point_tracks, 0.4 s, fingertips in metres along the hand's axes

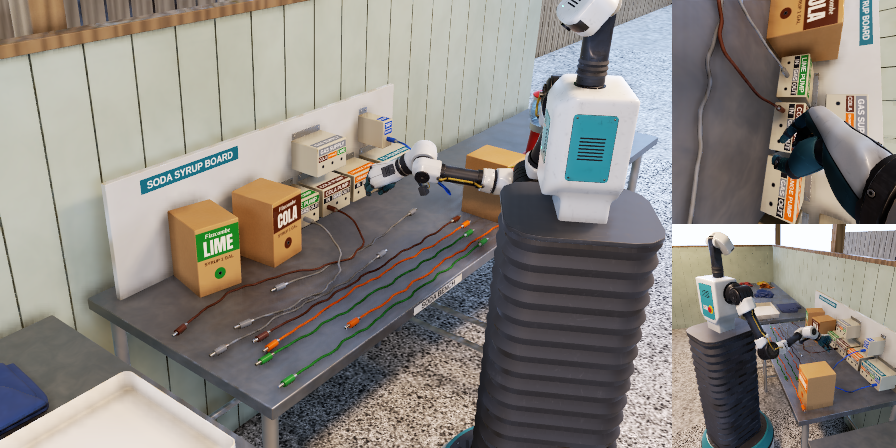R 122 -98 2333, -20 40 90, -96 12 -26, 11, tips 15 28 125, 15 65 126, 6 44 74, -10 40 66, -21 39 59. Base. Camera 1053, 1 -90 -44
0: (384.2, 174.0, 2.226)
1: (378.9, 191.0, 2.338)
2: (369.5, 192.0, 2.329)
3 thumb: (0.015, 0.028, 0.125)
4 index: (0.015, 0.065, 0.126)
5 middle: (0.006, 0.044, 0.074)
6 ring: (-0.010, 0.040, 0.066)
7 little: (-0.021, 0.039, 0.059)
base: (0.000, 0.000, 0.000)

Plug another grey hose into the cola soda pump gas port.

0: (390.6, 173.2, 2.246)
1: (392.4, 189.8, 2.357)
2: (382.6, 189.6, 2.357)
3 thumb: (0.015, 0.028, 0.124)
4 index: (0.015, 0.066, 0.126)
5 middle: (0.006, 0.043, 0.074)
6 ring: (-0.010, 0.040, 0.065)
